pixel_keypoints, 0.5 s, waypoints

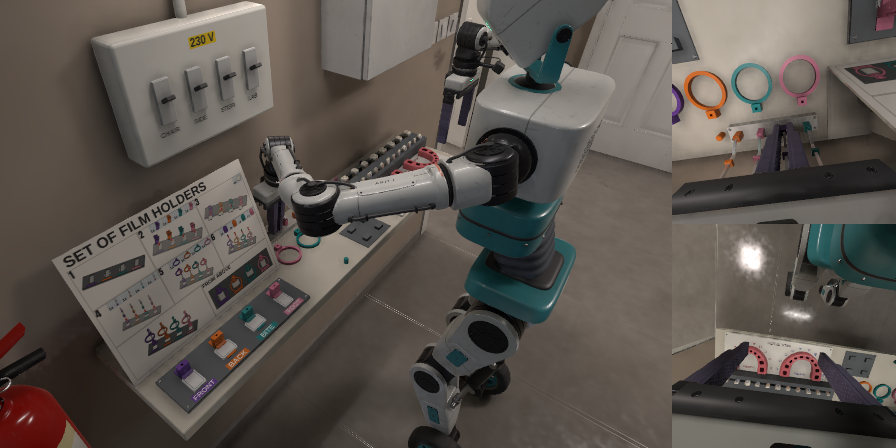R 338 -274 1256, -2 78 63, -59 50 -63, 128. L -168 9 1196, -13 72 68, -60 49 -63, 11. Base. Camera 795, 2 -78 -63

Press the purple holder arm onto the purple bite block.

R623298500625345500604372500 L443436461439492467444485461 B499500500
